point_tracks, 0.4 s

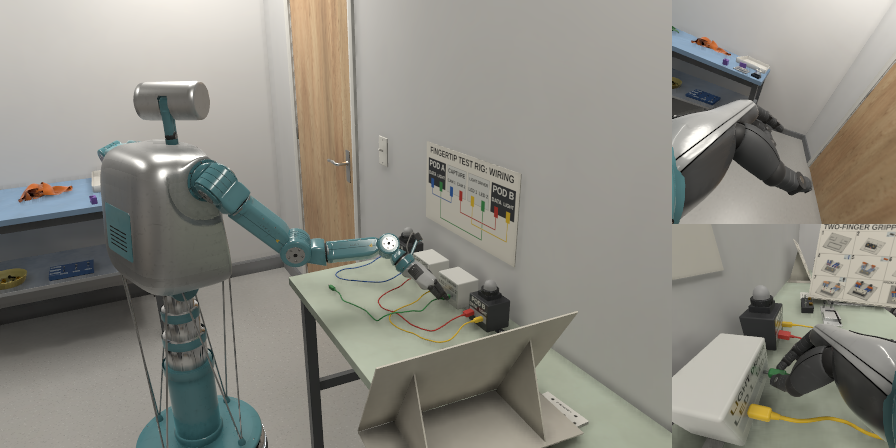R 323 214 1699, 67 63 39, 23 33 -92, 1, tips 15 36 124, 16 58 125, 7 45 63. L -597 -57 2343, 69 16 71, 67 23 -70, 57, tips 15 2 124, 15 -96 125, 6 -44 74. Base. Camera 849, -4 -94 -35
0: (418.4, 270.4, 1.652)
1: (441.7, 292.8, 1.709)
2: (444.5, 296.0, 1.689)
3: (0.015, 0.036, 0.124)
4: (0.016, 0.058, 0.125)
5: (0.007, 0.045, 0.063)
10: (164.0, 203.9, 2.258)
11: (194.9, 211.1, 2.316)
12: (185.7, 207.2, 2.370)
13: (0.015, 0.002, 0.124)
14: (0.015, -0.096, 0.125)
15: (0.006, -0.044, 0.074)
base: (0.000, 0.000, 0.000)

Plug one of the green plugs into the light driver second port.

0: (419.3, 269.9, 1.653)
1: (442.6, 292.4, 1.709)
2: (445.3, 295.3, 1.691)
3: (0.019, 0.054, 0.116)
4: (0.019, 0.040, 0.117)
5: (0.007, 0.046, 0.063)
10: (164.1, 203.9, 2.258)
11: (194.9, 211.1, 2.316)
12: (185.7, 207.2, 2.370)
